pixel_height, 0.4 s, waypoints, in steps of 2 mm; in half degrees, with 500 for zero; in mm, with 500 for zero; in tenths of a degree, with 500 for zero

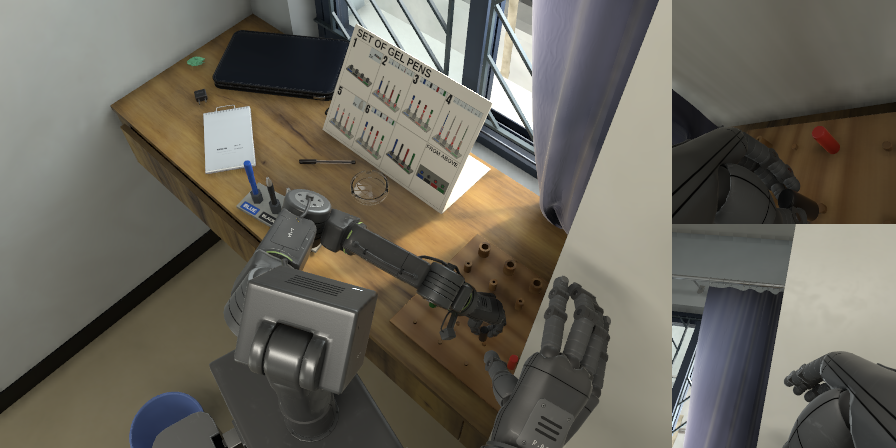R 126 526 248, 10 42 90, 58 -76 29, 81, tips 13 -10 103, 18 89 104, 3 90 105, -11 90 102, -24 88 86. L 205 1218 567, 0 100 0, -100 0 -2, 12, tips 12 -26 105, 20 -51 105, 5 -52 106, -8 -34 54, -18 -33 48. Base. Camera 2165, -7 82 57, 100 8 0

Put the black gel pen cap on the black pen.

R525325820t500500500 L421275505500475500488t500496500i500502500m500501499r500500501l500500500 B500500500
